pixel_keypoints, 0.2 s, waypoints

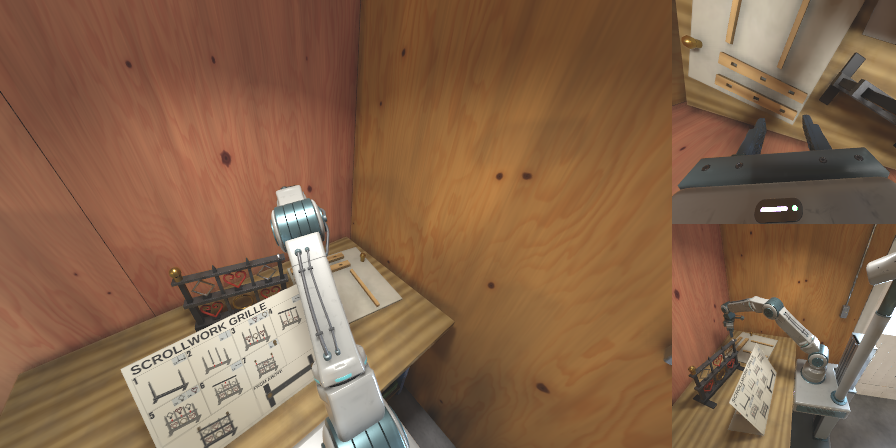R -144 77 924, 7 78 63, -56 55 -62, 52. Base. Camera 790, 0 -84 -54

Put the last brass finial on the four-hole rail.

R473495536482520535473535535 B500500500
